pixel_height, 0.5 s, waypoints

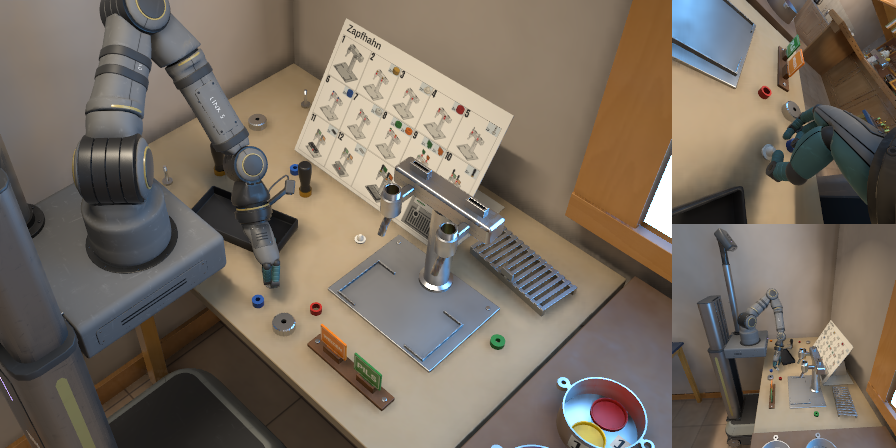R -110 1173 956, 0 100 0, 26 0 -97, 11, tips 14 23 90, 15 56 91, 5 36 63. Base. Camera 1198, 1 73 68, 100 -1 0

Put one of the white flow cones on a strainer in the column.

R270283005500500500499t500500500i500500500m500500500 B500500500
